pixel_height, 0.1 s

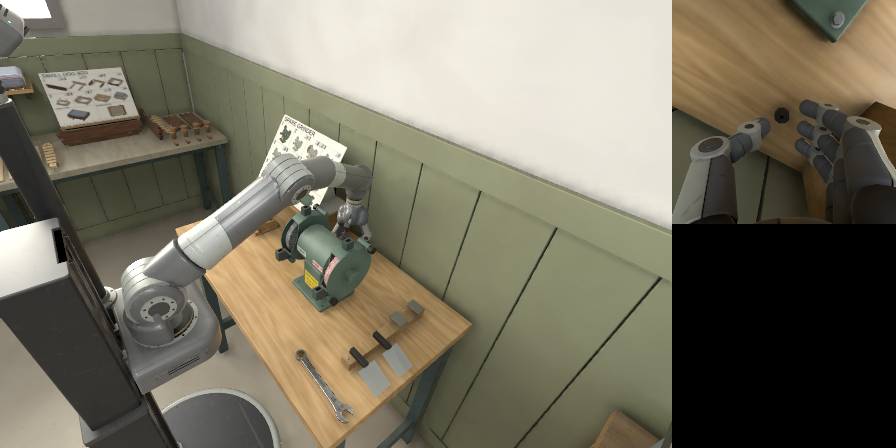R 102 824 1030, 0 100 0, -94 0 33, 35, tips 0 -30 176, 30 28 178, 0 28 178, -30 28 178. Base. Camera 882, 3 58 81, 100 -5 0

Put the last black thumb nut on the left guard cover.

R350241055500498500501t500500500i500500500m500501500r500500500 B500500500
